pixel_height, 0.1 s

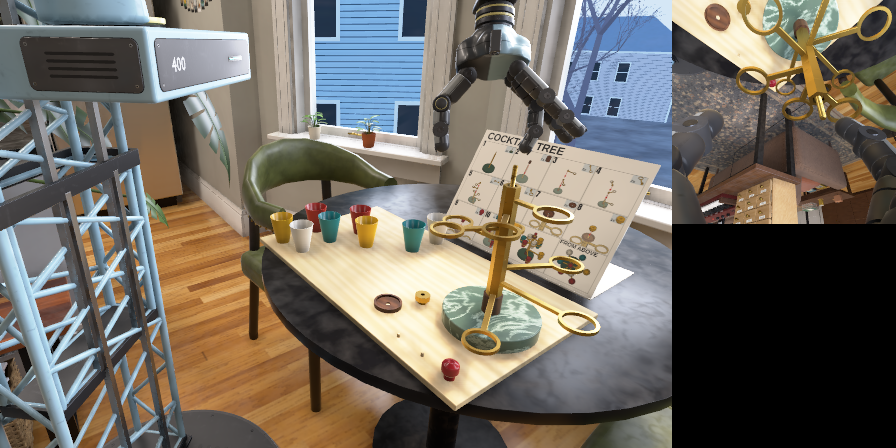R 245 164 698, -5 93 -36, 96 -5 -26, 107, tips 0 -70 176, 30 125 157, 0 60 178, -30 125 157. Base. Camera 513, 0 41 91, 100 1 0

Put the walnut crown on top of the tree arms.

R472143342505477499482t500509500i500500500m500488500r500500500 B500500500
